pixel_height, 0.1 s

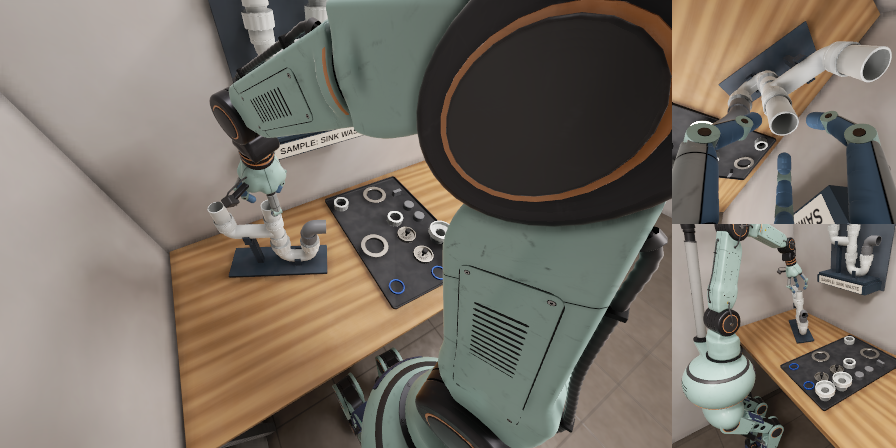R -164 405 407, -13 96 24, -50 -27 82, 58, tips 0 -37 146, 32 19 147, -32 19 146. Base. Camera 708, 0 78 63, 100 0 0

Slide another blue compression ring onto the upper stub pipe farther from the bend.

R277197315499501499501t500500500i500500500m500500500 B500500500
